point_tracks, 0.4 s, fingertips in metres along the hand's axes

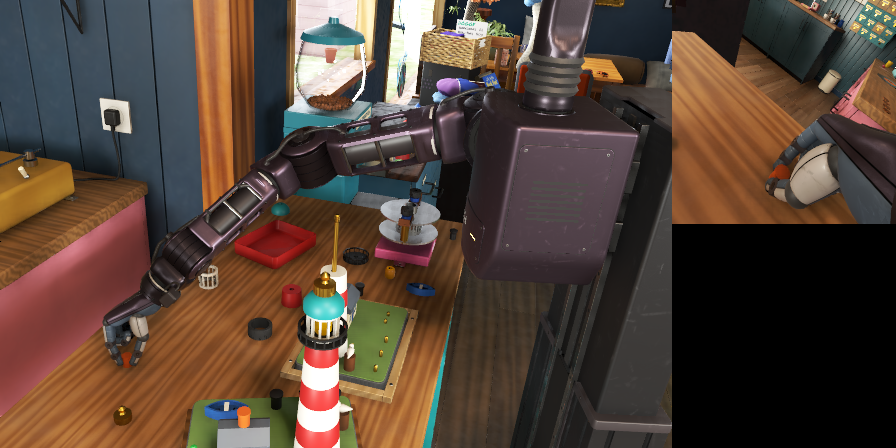R -337 215 972, -6 98 21, -100 -6 0, 3, tips 13 27 104, 15 47 105, 6 37 60, -8 34 54, -18 33 49. Base. Camera 652, 5 -90 -44
0: (123.1, 285.9, 0.947)
1: (131.4, 357.9, 0.972)
2: (117.3, 357.1, 0.972)
3 thumb: (0.013, 0.027, 0.104)
4 index: (0.015, 0.047, 0.105)
5 middle: (0.006, 0.037, 0.060)
6 ring: (-0.008, 0.034, 0.054)
7 little: (-0.018, 0.033, 0.049)
base: (0.000, 0.000, 0.000)

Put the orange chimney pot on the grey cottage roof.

0: (126.6, 269.4, 0.934)
1: (134.1, 342.6, 0.960)
2: (121.3, 342.0, 0.959)
3 thumb: (0.013, 0.034, 0.103)
4 index: (0.014, 0.039, 0.104)
5 middle: (0.006, 0.037, 0.056)
6 ring: (-0.008, 0.034, 0.051)
7 little: (-0.017, 0.033, 0.046)
